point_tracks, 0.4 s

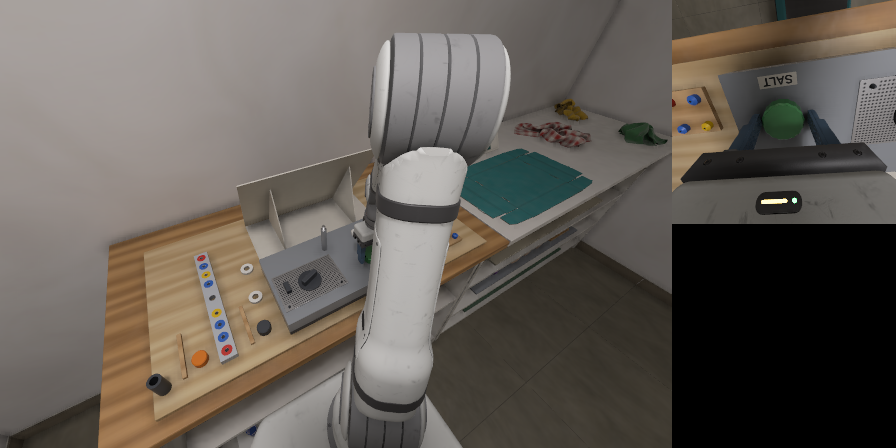R 104 83 753, 0 72 70, -89 31 -32, 67. Base. Camera 660, 0 -73 -69
0: (376.7, 221.6, 0.669)
1: (385.3, 247.3, 0.767)
2: (358.7, 258.2, 0.739)
base: (0.000, 0.000, 0.000)

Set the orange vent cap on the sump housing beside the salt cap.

0: (374.6, 214.0, 0.645)
1: (380.8, 242.3, 0.741)
2: (359.2, 251.7, 0.717)
